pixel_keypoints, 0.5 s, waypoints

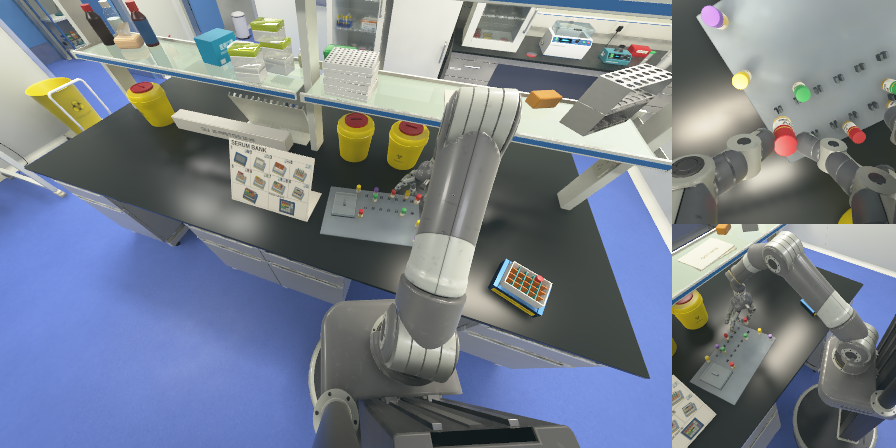R 359 -123 955, -5 52 85, -76 -57 30, 16, tips 0 -20 176, 30 96 176, 0 20 178, -30 99 174. Base. Camera 892, 0 -56 -83

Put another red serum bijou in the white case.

R626449447612480455608476450t500508496i500499501m500486495r500496502 B500500500
